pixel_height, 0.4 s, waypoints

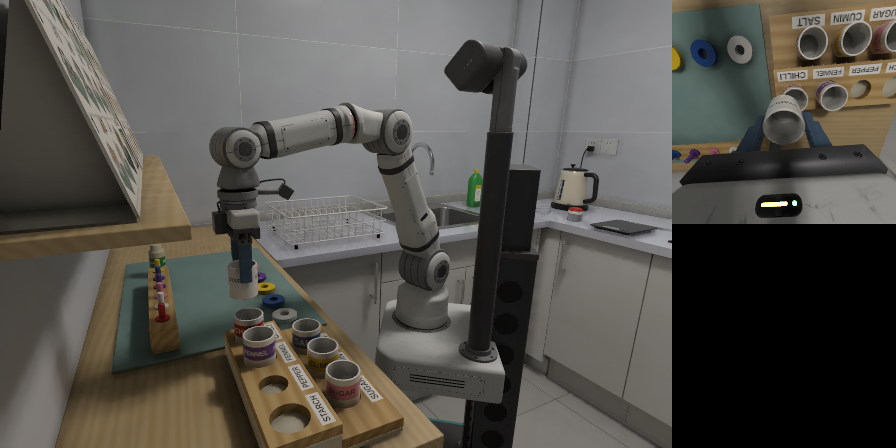R -174 260 682, 0 100 0, 44 0 -90, 53. Base. Camera 435, 0 24 97, 100 0 0

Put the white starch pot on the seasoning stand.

R264293189499500500490 B500500500
